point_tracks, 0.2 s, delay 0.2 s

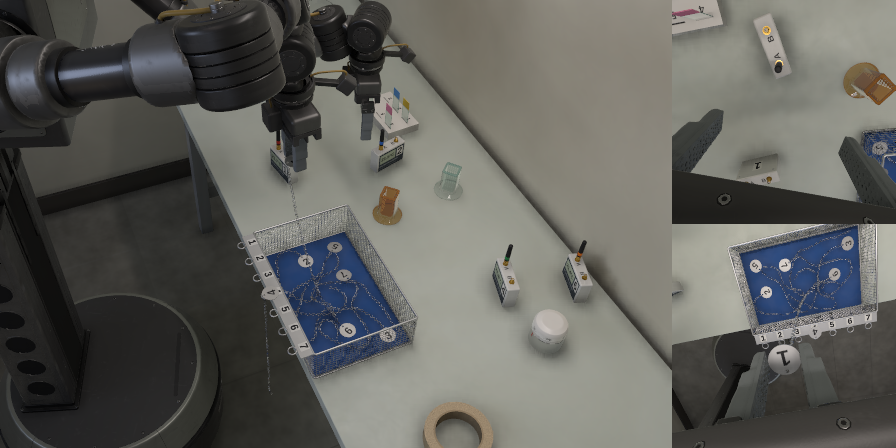R -66 -109 1244, 0 67 74, 43 67 -60, 29. L 55 -222 1579, -3 68 74, 9 74 -67, 110. Base. Camera 1956, 3 -68 -74
0: (291.1, 96.3, 1.155)
1: (287.9, 145.9, 1.259)
2: (300.0, 164.8, 1.229)
10: (365.3, 65.5, 1.491)
11: (365.3, 135.0, 1.535)
12: (358.3, 94.2, 1.623)
base: (0.000, 0.000, 0.000)

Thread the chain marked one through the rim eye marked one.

0: (288.5, 86.6, 1.139)
1: (288.4, 137.7, 1.243)
2: (299.4, 154.8, 1.216)
10: (365.5, 65.9, 1.491)
11: (365.5, 135.4, 1.535)
12: (358.5, 94.5, 1.623)
